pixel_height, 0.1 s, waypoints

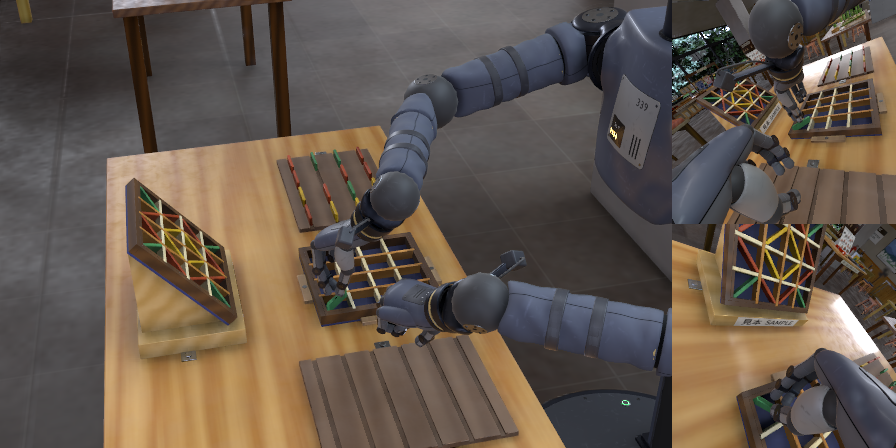R -30 878 1229, -1 100 -1, -81 0 59, 2, tips 15 39 125, 24 55 126, 6 56 125, -10 41 66, -21 39 59. L 79 836 1057, -6 94 33, 72 27 -64, 24, tips 15 -27 124, 24 -66 125, 6 -66 126, -10 -40 66, -21 -39 60. Base. Camera 929, -2 53 85, 100 3 0

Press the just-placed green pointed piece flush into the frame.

R335290043500500500498t500507498i499497499m500498499r500500500l500500500 L409330092500501500499t500499500i500500500m500500500r500500500l500500500 B500500500
